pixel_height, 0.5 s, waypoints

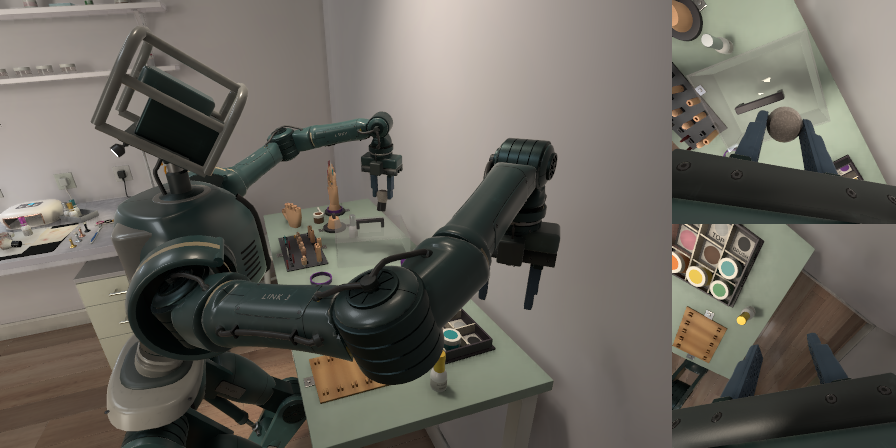R 236 356 483, -1 100 0, 88 0 -48, 53. L 112 390 1069, 2 99 10, 86 3 -52, 37. Base. Camera 596, -3 41 91, 100 7 0

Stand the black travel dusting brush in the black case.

R505294240 L410215201493568491498 B500500500
